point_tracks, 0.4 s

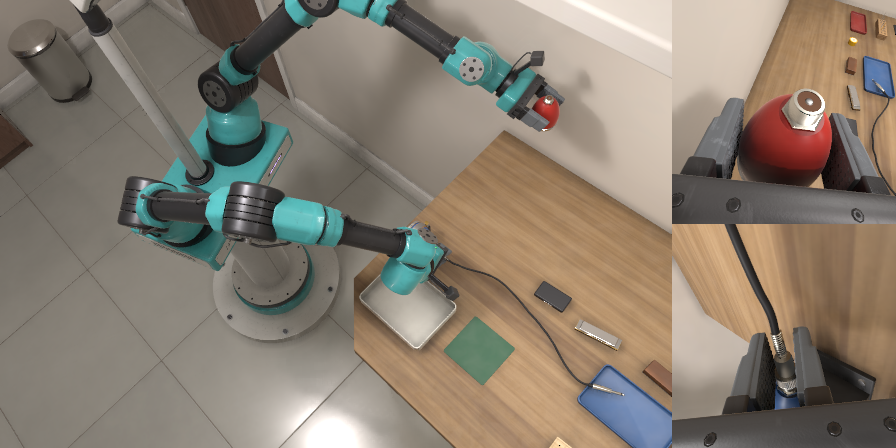R 261 74 1443, 59 -18 79, -38 80 47, 18. L 465 -244 1268, 80 60 -6, -59 76 -28, 60. Camera 1396, -16 -46 -87
0: (416.7, 264.0, 1.348)
1: (443.3, 246.8, 1.434)
2: (436.2, 258.6, 1.452)
10: (502.5, 79.6, 1.276)
11: (538.2, 124.6, 1.257)
12: (556.0, 98.9, 1.280)

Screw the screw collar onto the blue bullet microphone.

0: (428.1, 247.3, 1.334)
1: (442.3, 249.6, 1.442)
2: (437.3, 255.9, 1.445)
10: (502.4, 79.6, 1.275)
11: (539.2, 122.9, 1.258)
12: (554.8, 100.4, 1.278)
